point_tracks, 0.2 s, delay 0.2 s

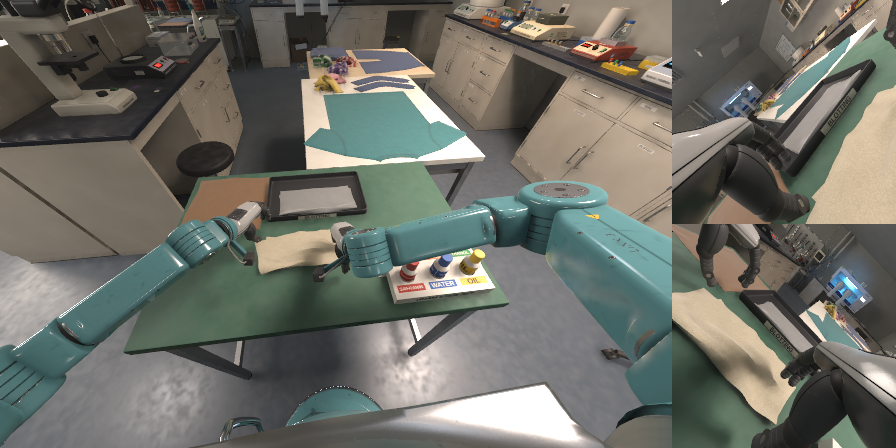R 12 75 575, -1 57 82, -22 -80 56, 75, tips 15 2 124, 21 92 126, 4 91 125. L -205 9 621, 7 34 94, -21 92 -32, 46, tips 15 -16 125, 21 -77 125, 4 -77 125. Base. Head -8 50. Camera 1334, 0 -64 -77
0: (341.6, 225.9, 0.477)
1: (344.3, 269.1, 0.548)
2: (335.7, 236.9, 0.601)
3: (0.015, 0.002, 0.124)
4: (0.021, 0.092, 0.126)
5: (0.004, 0.091, 0.125)
10: (241.0, 209.0, 0.509)
11: (257.4, 237.6, 0.610)
12: (264.9, 215.5, 0.632)
13: (0.015, -0.016, 0.125)
14: (0.021, -0.077, 0.125)
15: (0.004, -0.077, 0.125)
base: (0.000, 0.000, 0.000)
head: (-0.139, 0.872)

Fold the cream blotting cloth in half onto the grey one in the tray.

0: (341.6, 228.4, 0.476)
1: (344.3, 271.4, 0.548)
2: (335.7, 238.9, 0.601)
10: (245.4, 216.1, 0.484)
11: (259.6, 247.8, 0.580)
12: (266.2, 224.7, 0.606)
13: (0.016, -0.016, 0.125)
14: (0.021, -0.078, 0.125)
head: (-0.141, 0.872)
